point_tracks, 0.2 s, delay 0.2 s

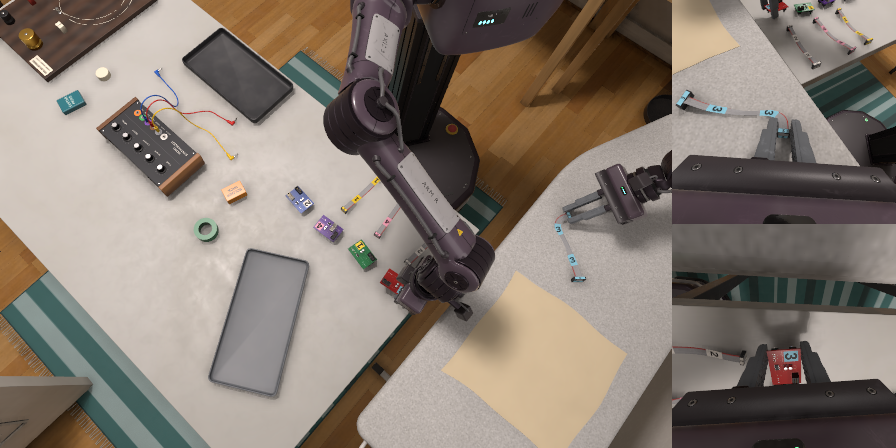R 153 143 991, -16 23 96, -56 78 -28, 39. L 502 -22 962, -69 38 61, -24 -92 31, 16. Camera 1022, 1 -32 -95
0: (423.7, 282.5, 0.876)
1: (411.5, 277.4, 0.999)
2: (397.6, 299.3, 0.983)
10: (632.9, 188.3, 0.889)
11: (567.8, 205.1, 0.968)
12: (574.5, 220.4, 0.956)

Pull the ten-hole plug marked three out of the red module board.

0: (421.7, 284.8, 0.895)
1: (405.5, 286.6, 1.013)
2: (400.9, 294.0, 1.007)
10: (632.1, 188.6, 0.890)
11: (568.7, 208.5, 0.967)
12: (572.4, 217.1, 0.961)
